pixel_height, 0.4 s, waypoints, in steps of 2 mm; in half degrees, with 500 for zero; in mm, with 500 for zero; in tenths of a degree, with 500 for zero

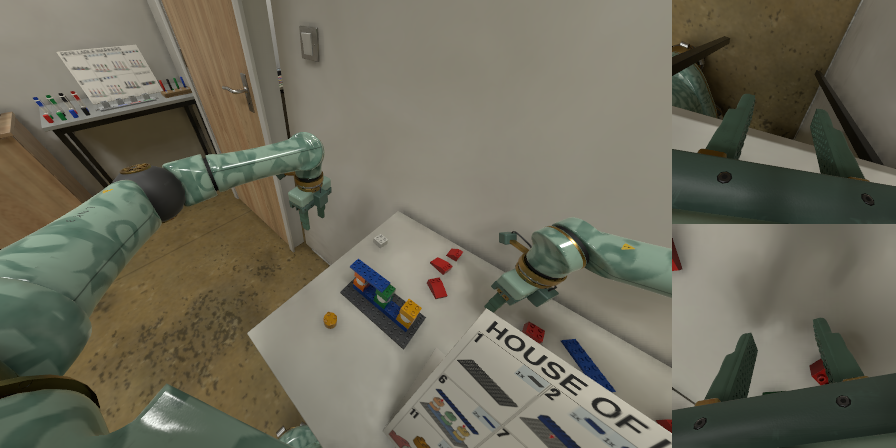R 382 495 234, 1 100 0, 93 -1 37, 52. L -63 449 460, 1 100 1, 63 -1 78, 52. Base. Camera 1301, 0 71 70, 100 0 0

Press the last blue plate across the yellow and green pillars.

R500301403500500500500 L313218426500500500500 B526483381
